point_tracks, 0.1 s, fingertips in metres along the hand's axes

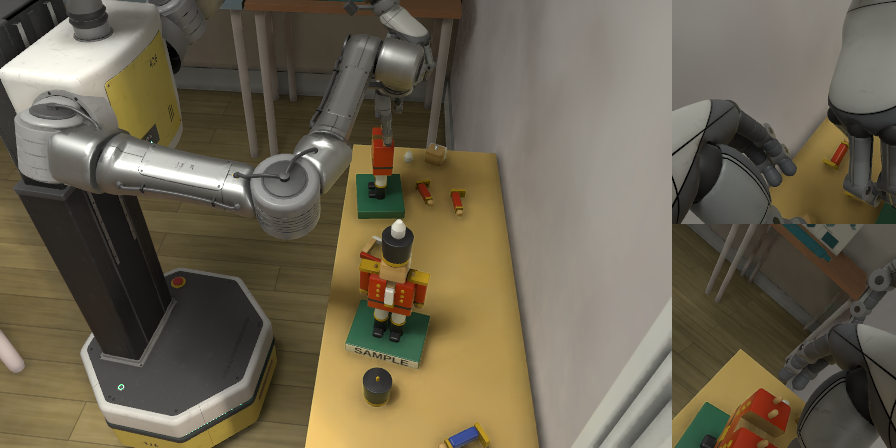R 104 -214 1202, 2 72 70, 2 -70 72, 89, tips 10 -3 133, 26 102 135, 7 102 135, -11 44 66. L 156 -331 1236, 2 73 68, -88 -32 36, 37, tips 14 -24 134, 25 -77 135, 7 -77 135, -11 -43 71. Base. Camera 899, -1 -72 -70
0: (385.3, 75.0, 1.118)
1: (383.9, 139.4, 1.163)
2: (381.8, 111.0, 1.241)
3 thumb: (0.010, -0.003, 0.133)
4 index: (0.026, 0.102, 0.135)
5 middle: (0.007, 0.102, 0.135)
6 ring: (-0.011, 0.044, 0.066)
10: (408.4, 23.2, 1.154)
11: (392.8, 72.6, 1.247)
12: (416.2, 78.3, 1.226)
13 thumb: (0.014, -0.024, 0.134)
14 index: (0.025, -0.077, 0.135)
15 middle: (0.007, -0.077, 0.135)
16 ring: (-0.011, -0.043, 0.071)
base: (0.000, 0.000, 0.000)

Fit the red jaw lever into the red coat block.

0: (386.2, 58.1, 1.074)
1: (381.4, 125.6, 1.119)
2: (385.5, 97.6, 1.195)
3 thumb: (0.010, -0.001, 0.133)
6 ring: (-0.011, 0.043, 0.070)
10: (407.2, 25.1, 1.144)
11: (391.8, 74.9, 1.236)
12: (414.7, 80.5, 1.216)
13 thumb: (0.014, -0.025, 0.134)
14 index: (0.025, -0.078, 0.135)
15 middle: (0.007, -0.076, 0.135)
